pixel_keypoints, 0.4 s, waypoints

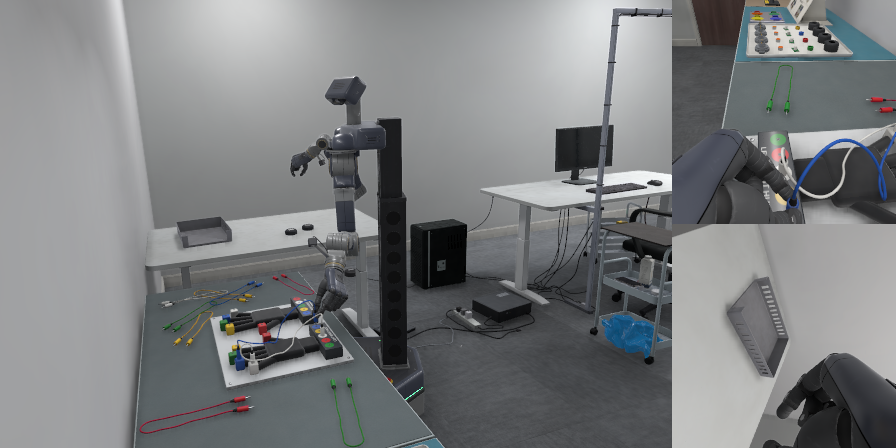R -198 -257 2527, -16 59 79, -96 11 -27, 11, tips 15 28 124, 15 65 125, 6 44 74, -10 40 66, -21 39 59. L -55 258 1425, -51 86 -7, -49 -23 84, 0, tips 14 -36 125, 16 -58 126, 7 -45 64, -10 -43 57, -22 -42 52. Base. Camera 1451, -4 -97 -25

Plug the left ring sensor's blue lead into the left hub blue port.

R463401500463424499459425501t500500500i500500500m500500499r500500500l500500500 L502578499480629498482632503t501491498i501509497m500500500r500500500l501500500
